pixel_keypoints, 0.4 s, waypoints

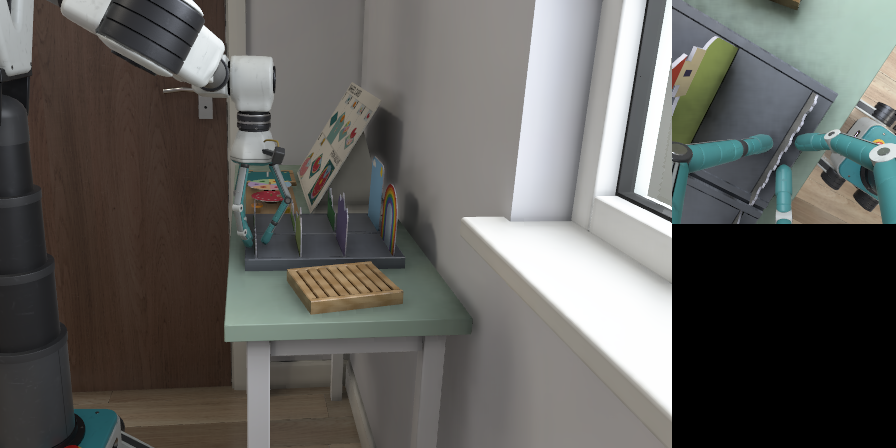R -152 26 1233, -3 96 29, -99 1 -13, 24, tips 0 -19 200, 16 9 200, -16 9 200. Camera 1234, 3 -95 -30

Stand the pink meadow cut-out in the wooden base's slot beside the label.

R418427501428521501408521502t500506500i495497500m505497500
